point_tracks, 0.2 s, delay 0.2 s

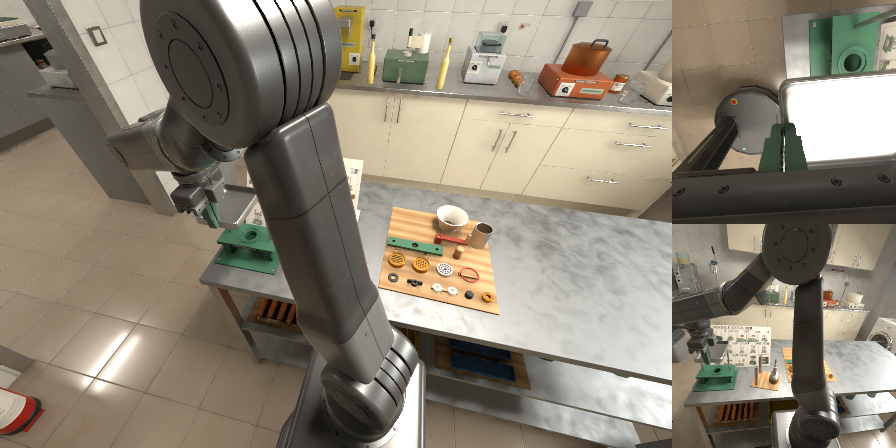R -285 -6 641, 0 71 71, 23 -69 69, 2. Base. Head 13 45. Camera 762, 0 -71 -71
0: (194.7, 178.7, 0.556)
1: (210.9, 224.0, 0.633)
2: (216.0, 217.4, 0.648)
base: (0.000, 0.000, 0.000)
head: (0.232, 0.785)

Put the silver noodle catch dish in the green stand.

0: (183.6, 216.5, 0.601)
1: (200.0, 254.0, 0.679)
2: (204.6, 247.8, 0.693)
